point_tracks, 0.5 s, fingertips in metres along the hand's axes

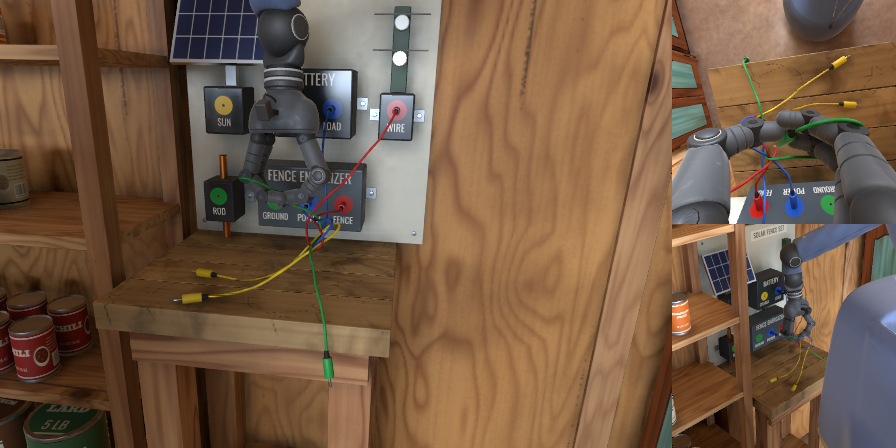R -81 -29 727, -1 99 15, -94 -6 32, 0, tips 0 -10 155, 15 1 156, -15 15 161. Camera 1093, 2 -96 -29
0: (283.1, 127.6, 0.709)
1: (289.4, 205.2, 0.724)
2: (277.9, 204.6, 0.730)
3 thumb: (0.000, -0.010, 0.155)
4 index: (0.015, 0.001, 0.156)
5 middle: (-0.015, 0.015, 0.161)

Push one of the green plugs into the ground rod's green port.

0: (257.5, 146.0, 0.776)
1: (271.2, 208.7, 0.835)
2: (260.1, 209.9, 0.833)
3 thumb: (0.000, 0.003, 0.148)
4 index: (0.015, -0.006, 0.152)
5 middle: (-0.015, -0.005, 0.151)
